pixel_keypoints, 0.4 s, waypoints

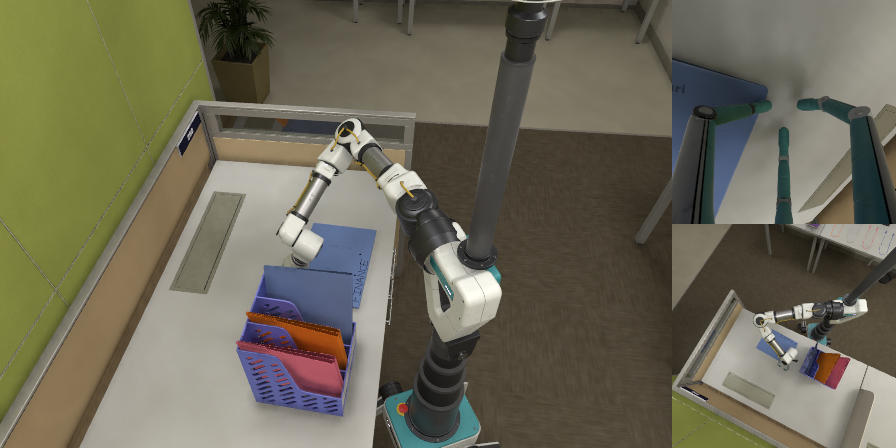R -186 216 1748, -36 52 77, -88 -47 -9, 39, tips 0 -25 200, 23 13 200, -23 13 199. Base. Camera 1452, -4 -67 -74

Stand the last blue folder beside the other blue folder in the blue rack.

R457566506456596507439581507t500488501i500500500m500500500 B501500500
